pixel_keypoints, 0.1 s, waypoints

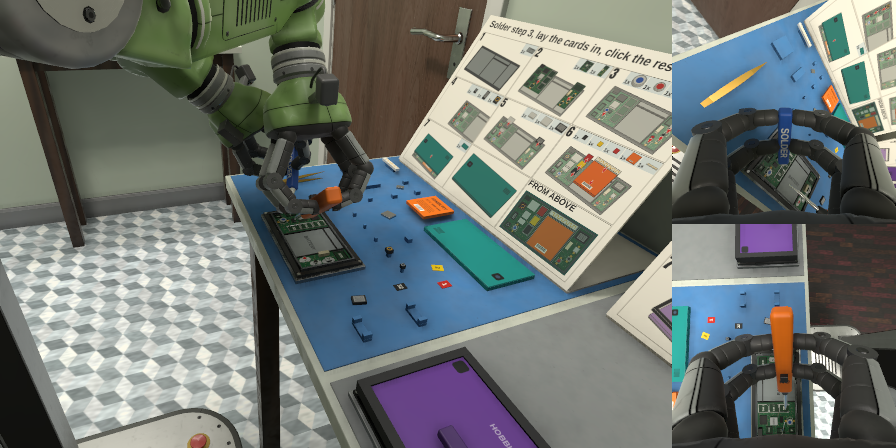R -18 -9 504, 14 99 9, -92 16 -35, 12, tips 18 -14 129, 18 13 129, -18 14 130, -18 -15 130. L -60 -93 675, 62 49 62, 78 -30 -54, 9, tips 18 13 130, 18 -12 129, -18 -12 130, -18 13 131. Base. Camera 350, 6 -85 -53

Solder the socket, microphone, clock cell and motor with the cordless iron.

R462324532485476529470480538t500512492i500480488m500477484r500523485 L396330526460399529451406521t499488493i501522484m500523481r501478486 B500500500
